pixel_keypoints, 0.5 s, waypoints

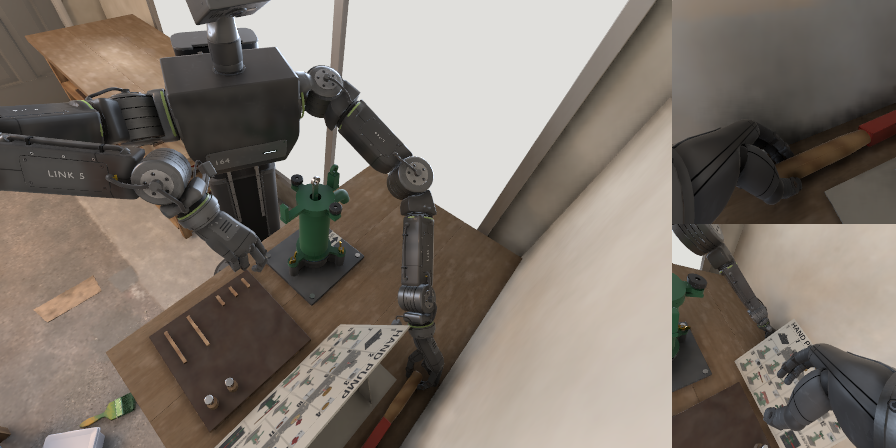R -168 64 592, -7 63 77, 93 33 -18, 38, tips 12 14 105, 20 65 105, 5 65 105, -8 34 55, -18 33 50. L 194 376 778, -35 85 38, -73 -50 45, 20, tips 13 -21 104, 20 -53 105, 5 -53 105, -8 -34 50, -18 -33 45. Base. Camera 839, 7 -63 -77

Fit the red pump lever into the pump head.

R397487500394541501423560499t500499500i501500500m500500500r500500500l500500499 L614651533588697530596707540t502476492i498513496m499510496r500499498l500499499 B500500500
